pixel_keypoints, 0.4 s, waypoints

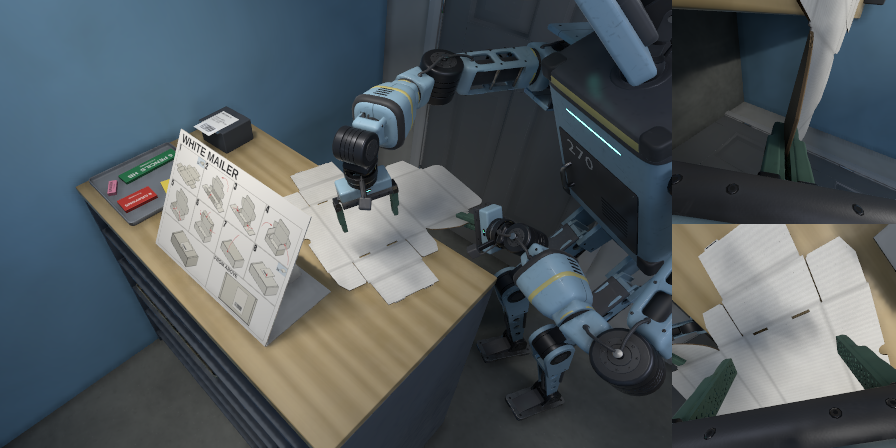R 76 -15 1037, 18 65 74, -95 32 -5, 110. L 325 -15 1182, -43 -26 86, -20 -91 -37, 2. Base. Camera 836, -2 -71 -71

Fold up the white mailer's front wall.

R525432500559475500505503500 L679538458645510466644519463 B500500500
